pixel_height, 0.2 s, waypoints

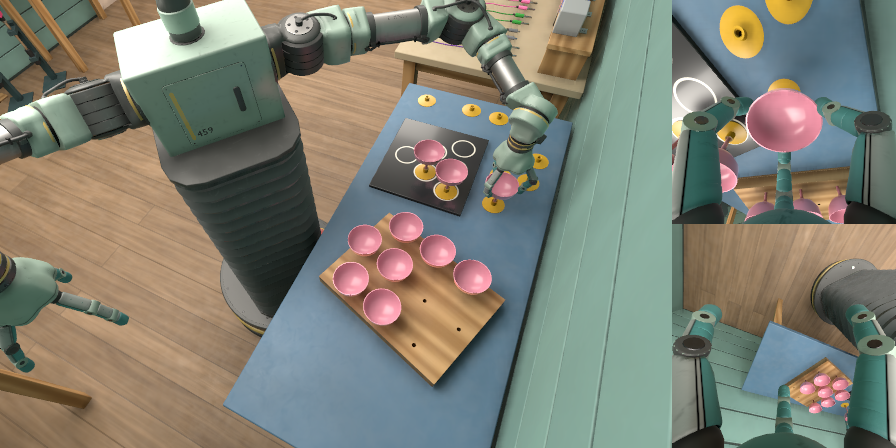R -461 566 206, 0 100 0, 53 0 85, 142, tips 0 -82 147, 71 41 147, -71 41 147. L 379 858 652, 0 100 0, 90 0 -43, 76, tips 0 46 146, 40 -23 147, -39 -22 147. Base. Camera 952, -6 84 54, 100 8 0

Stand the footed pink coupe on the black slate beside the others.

R069317386500500500500 L503179110500500500485t500487498i484509496m517509496 B500500500
